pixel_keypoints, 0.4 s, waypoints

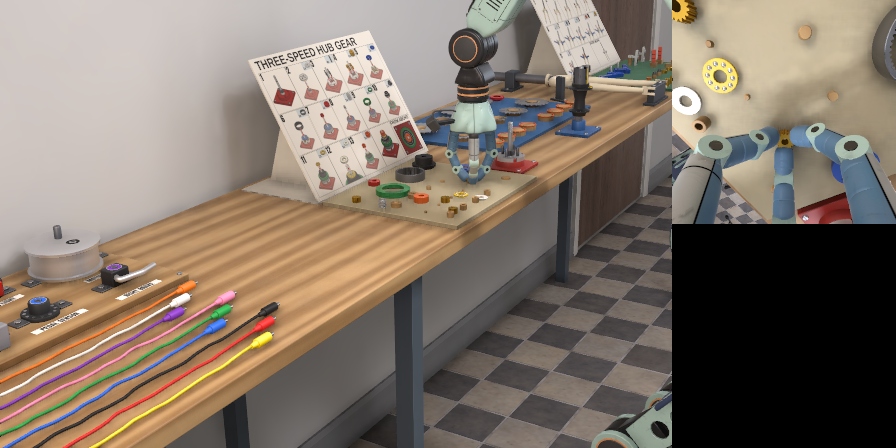R 266 -95 1826, 4 94 33, 8 -33 94, 10, tips 0 -13 146, 13 7 146, -10 6 145. Base. Camera 551, -4 -94 -33

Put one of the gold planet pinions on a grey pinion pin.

R639299501639391504638388498t500507497i490494495m509495495
